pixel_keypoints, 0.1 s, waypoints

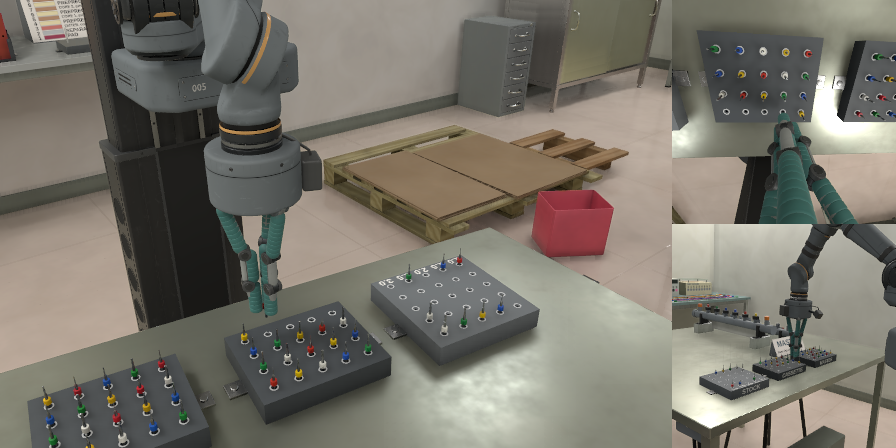R -85 92 710, 1 89 46, -29 45 -85, 6. Camera 484, -1 -89 -46

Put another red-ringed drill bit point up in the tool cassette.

R423511519433632515427646522
